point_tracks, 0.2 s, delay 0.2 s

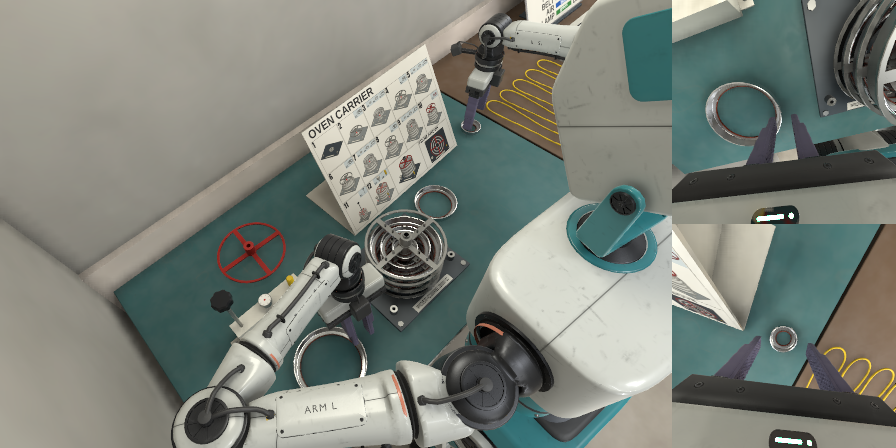R 399 -315 1182, 8 55 83, 54 -73 43, 84. L 52 225 848, 19 67 72, 82 -51 25, 28. Base. Camera 895, -8 -55 -83
0: (482.2, 79.1, 1.082)
1: (466.0, 125.4, 1.160)
2: (480.2, 103.2, 1.204)
10: (350.6, 300.6, 0.762)
11: (369.3, 324.9, 0.854)
12: (350.5, 338.2, 0.842)
base: (0.000, 0.000, 0.000)

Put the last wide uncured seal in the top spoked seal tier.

0: (481.9, 79.2, 1.082)
1: (466.0, 125.4, 1.160)
2: (479.9, 103.1, 1.204)
10: (349.7, 303.1, 0.764)
11: (368.5, 327.1, 0.857)
12: (349.8, 340.4, 0.844)
